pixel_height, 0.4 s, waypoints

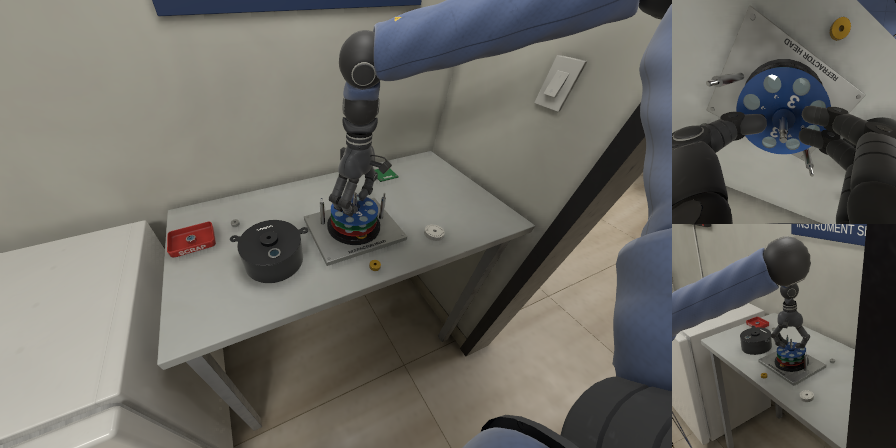R 53 468 586, 1 100 0, -62 0 -79, 40, tips 0 -32 159, 15 30 160, -15 30 160. Base. Head -13 43. Camera 568, 0 68 73, 100 0 0

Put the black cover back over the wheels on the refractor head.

R349180181500500500504t500498500i500502500m500502500
